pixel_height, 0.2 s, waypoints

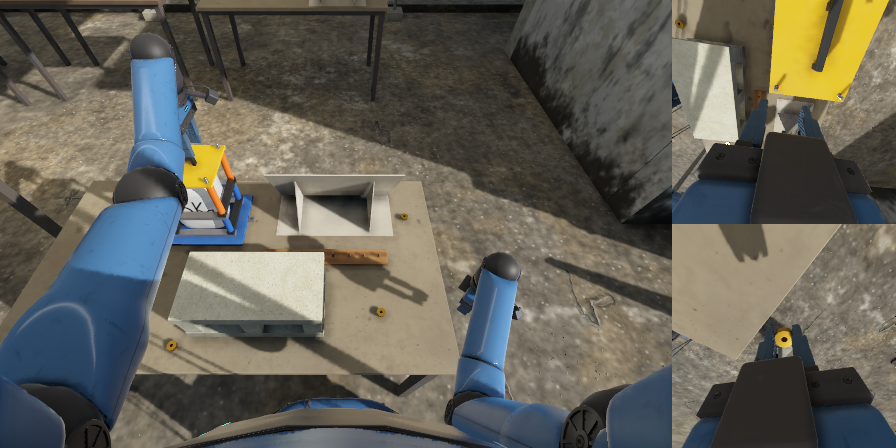R 369 835 314, 0 100 0, 66 0 75, 24. L -371 513 617, -5 100 0, 5 1 100, 45. Base. Head 0 54. Camera 910, 0 81 58, 100 0 0

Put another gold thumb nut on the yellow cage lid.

R465304075500500500476 L208156369491503500500
